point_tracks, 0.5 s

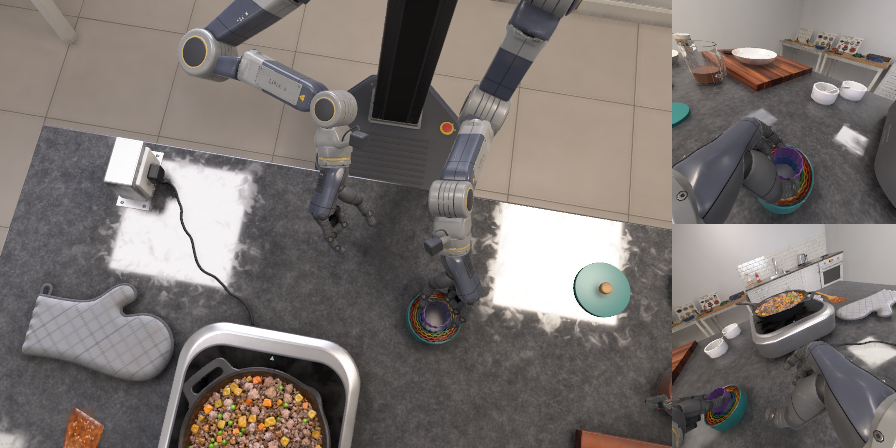R 36 20 1127, 56 72 42, -72 67 -18, 42, tips 15 8 125, 15 86 126, 7 43 74, -10 40 66, -21 39 60. L 198 173 1163, -43 69 58, -77 -62 16, 31, tips 15 -15 124, 15 -77 125, 6 -45 63, -10 -43 56, -22 -42 51. Base. Camera 1243, 0 -26 -97
0: (317.6, 186.6, 1.077)
1: (365.6, 222.8, 1.133)
2: (342.1, 244.8, 1.122)
3: (0.015, 0.008, 0.125)
4: (0.015, 0.086, 0.126)
5: (0.007, 0.043, 0.074)
6: (-0.010, 0.040, 0.066)
7: (-0.021, 0.039, 0.060)
10: (471.6, 272.5, 1.093)
11: (426.4, 303.7, 1.167)
12: (447.4, 320.5, 1.159)
13: (0.015, -0.015, 0.124)
14: (0.015, -0.077, 0.125)
15: (0.006, -0.045, 0.063)
16: (-0.010, -0.043, 0.056)
17: (-0.022, -0.042, 0.051)
base: (0.000, 0.000, 0.000)

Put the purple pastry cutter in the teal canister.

0: (316.8, 184.6, 1.073)
1: (365.0, 221.0, 1.129)
2: (341.5, 243.0, 1.118)
6: (-0.010, 0.041, 0.065)
7: (-0.021, 0.039, 0.059)
10: (472.8, 273.0, 1.093)
11: (430.5, 306.5, 1.166)
12: (445.0, 318.3, 1.160)
13: (0.015, -0.029, 0.122)
14: (0.016, -0.064, 0.124)
17: (-0.021, -0.041, 0.051)
